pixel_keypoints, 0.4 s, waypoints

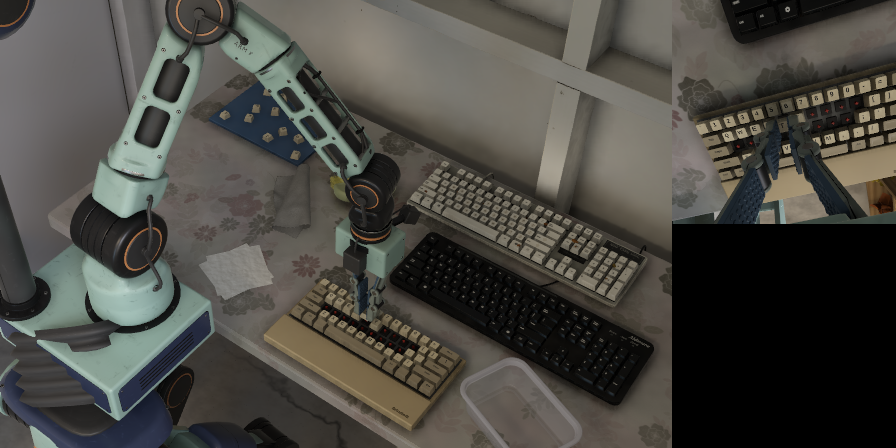R 52 136 1659, -1 70 71, 80 43 -42, 12. Base. Camera 1332, 0 -70 -71

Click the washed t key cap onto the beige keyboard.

R532550502525618501535626504 B500500500
